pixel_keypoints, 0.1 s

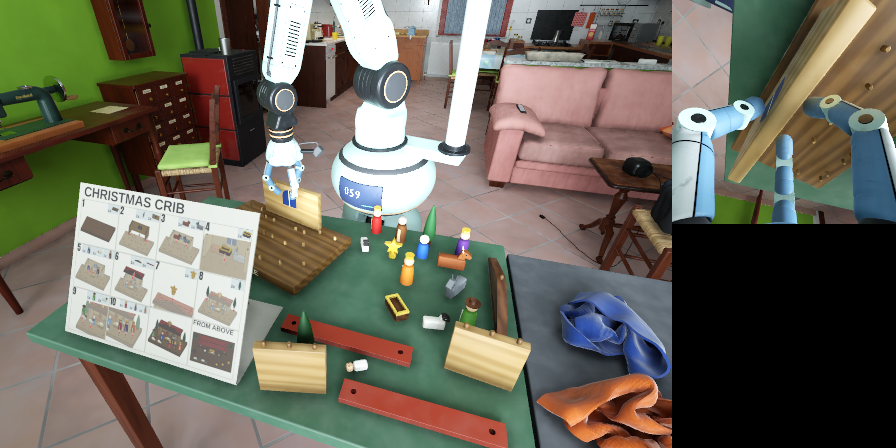R -130 -94 945, 2 80 60, -55 51 -66, 41, tips 0 -29 147, 24 14 146, -24 14 147. Base. Camera 559, 0 -84 -54

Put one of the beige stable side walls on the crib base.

R448369473461424478445441471t500499500i501500500m499501500 B500500500
